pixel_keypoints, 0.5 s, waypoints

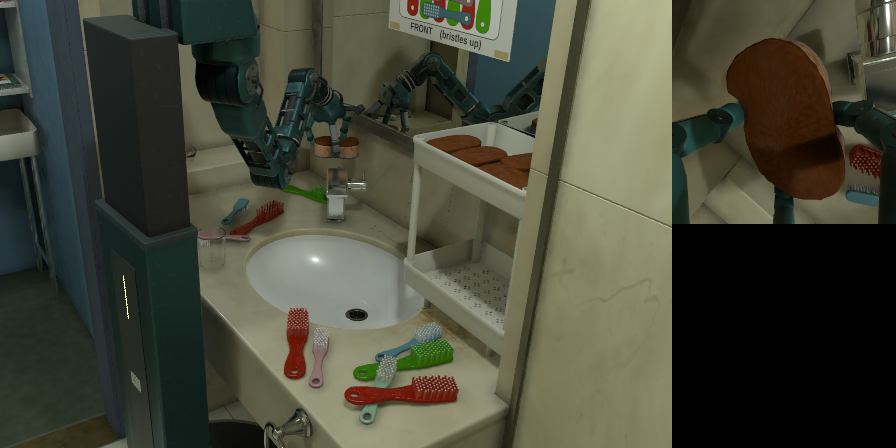R -13 -226 2001, 8 75 66, -71 51 -49, 77, tips 0 -46 153, 42 24 153, -39 23 153. Base. Camera 855, 3 -90 -43

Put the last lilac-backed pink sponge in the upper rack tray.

R505321461524367458500387466t500503500i495497499m504498500 B500500500
